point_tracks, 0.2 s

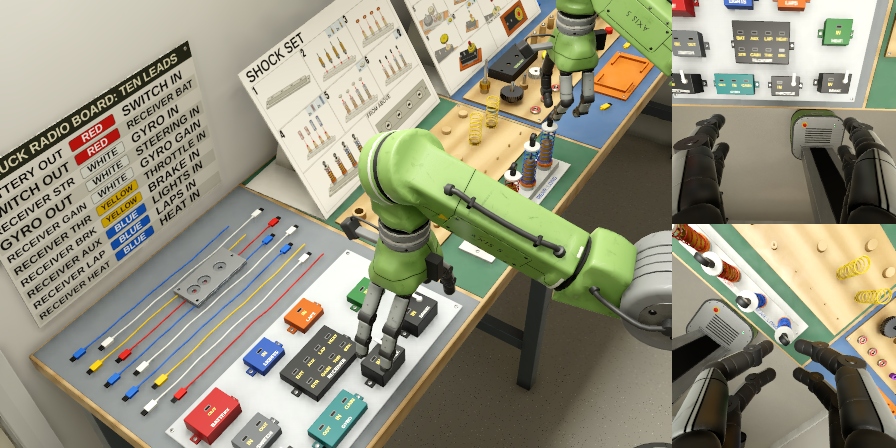R 390 -204 1274, 9 72 69, -14 -68 72, 21, tips 18 -18 146, 18 19 146, -18 18 146, -18 -18 147. L 92 120 966, 9 72 69, 61 -58 54, 126, tips 18 74 147, 18 -74 147, -18 -74 147, -18 74 147. Base. Camera 910, -8 -72 -69
0: (570.8, 42.5, 1.191)
1: (566.2, 111.3, 1.259)
2: (557.4, 97.7, 1.289)
3: (0.018, -0.018, 0.146)
4: (0.018, 0.019, 0.146)
5: (-0.018, 0.018, 0.146)
6: (-0.018, -0.018, 0.147)
10: (403.8, 251.5, 0.883)
11: (435.8, 280.3, 1.005)
12: (373.1, 353.5, 0.926)
13: (0.018, 0.074, 0.147)
14: (0.018, -0.074, 0.147)
15: (-0.018, -0.074, 0.147)
16: (-0.018, 0.074, 0.147)
base: (0.000, 0.000, 0.000)

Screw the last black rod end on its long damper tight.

0: (572.2, 30.3, 1.175)
1: (571.3, 102.9, 1.237)
2: (555.0, 85.0, 1.278)
3: (0.018, -0.029, 0.146)
4: (0.018, 0.029, 0.146)
5: (-0.018, 0.029, 0.146)
6: (-0.018, -0.029, 0.147)
10: (404.0, 251.5, 0.883)
11: (436.0, 280.3, 1.004)
12: (373.3, 353.5, 0.926)
